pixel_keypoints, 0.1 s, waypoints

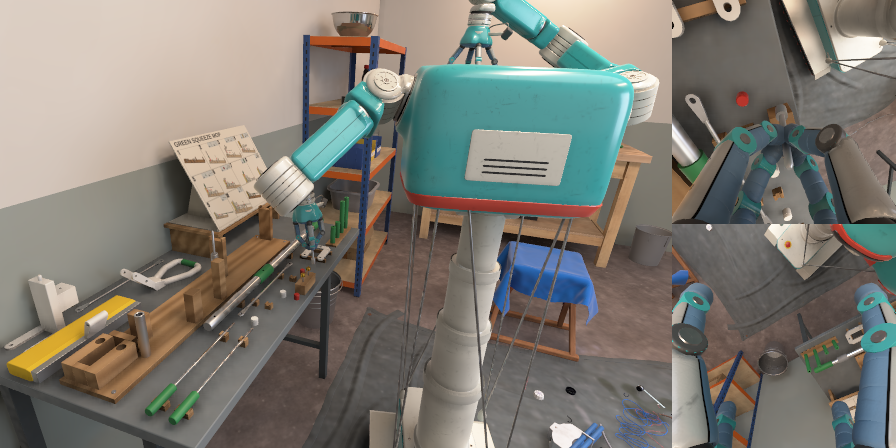R 383 -421 1102, -4 93 37, -99 -7 7, 126, tips 0 -73 123, 72 0 123, 0 72 123, -72 0 123. L -71 62 1123, 13 96 26, 97 -18 15, 1, tips 0 7 122, 6 0 122, 0 -7 123, -9 0 123. Base. Camera 584, 4 -93 -37

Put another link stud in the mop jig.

R640210500659281500607278500i500500500m500500500r500500500 L463447469471508469467509470t500493496i489500493m500512493r512500493 B500500500
